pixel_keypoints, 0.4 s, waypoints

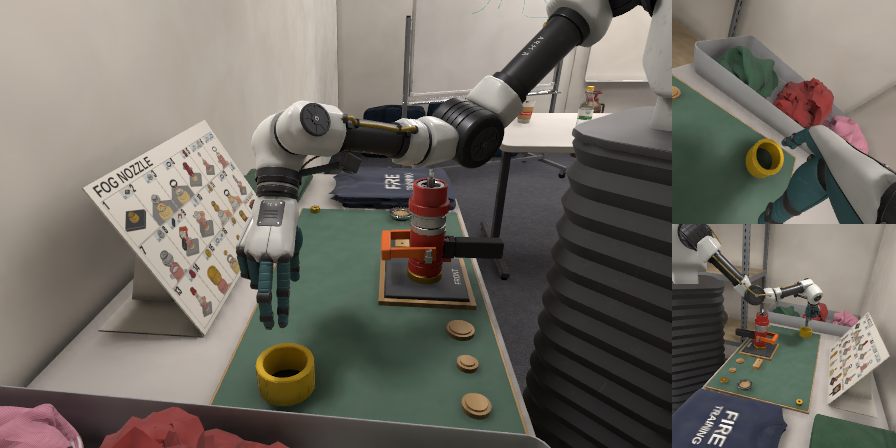R -72 101 645, 3 91 42, -14 42 -90, 96, tips 15 -11 124, 24 99 126, 6 104 126, -10 40 66, -21 39 60. Base. Camera 490, -2 -91 -42

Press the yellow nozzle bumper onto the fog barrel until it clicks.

R440568462464644463424722467t500500500i500504498m500500500r500500500l500501500 B500500500
